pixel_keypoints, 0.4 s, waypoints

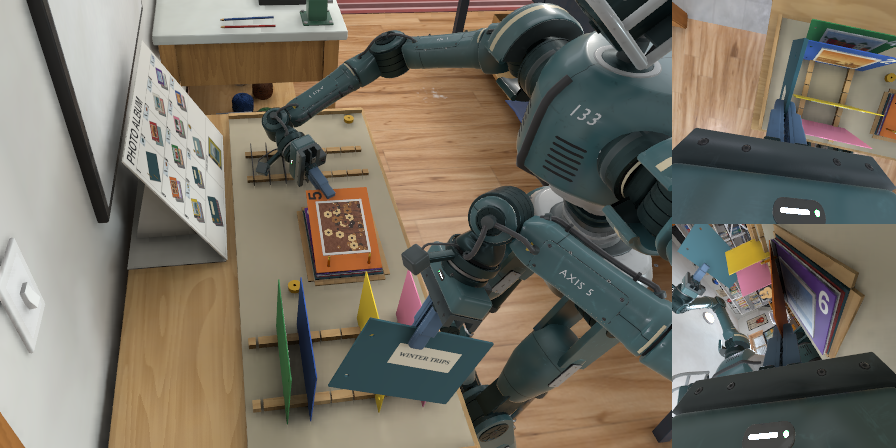R -16 -63 1225, 54 75 -38, -10 50 86, 1. L 109 150 785, -40 77 50, -16 -59 79, 3. Base. Camera 884, 5 -72 -70

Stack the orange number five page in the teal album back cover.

R462393500493439483490468517 L625568500578658498582674502 B500500500
